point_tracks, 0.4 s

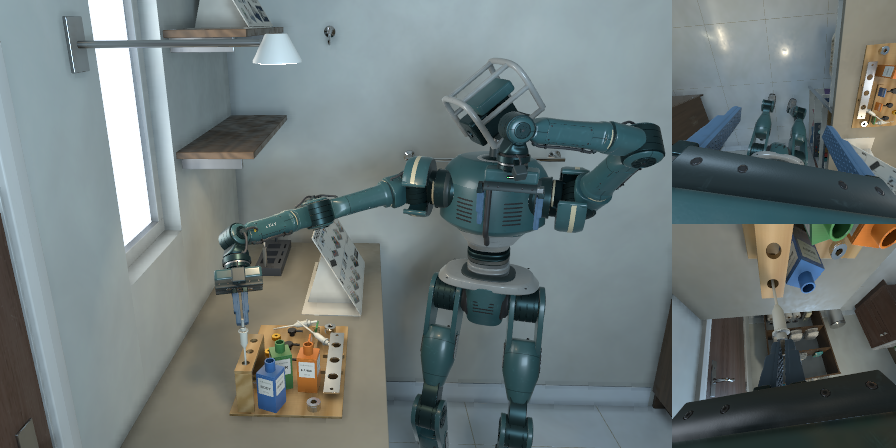R -217 221 1306, 16 89 -42, 98 -8 20, 6. L 383 -7 1262, 1 94 34, -94 -11 33, 110. Base. Camera 1683, -1 -94 -34
0: (236.7, 270.2, 1.356)
1: (235.7, 319.0, 1.303)
2: (246.9, 317.7, 1.308)
10: (511.4, 167.5, 1.221)
11: (476.7, 216.8, 1.283)
12: (537.1, 223.0, 1.240)
base: (0.000, 0.000, 0.000)

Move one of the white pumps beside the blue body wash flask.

0: (237.6, 280.2, 1.365)
1: (237.7, 328.9, 1.313)
2: (246.6, 327.9, 1.317)
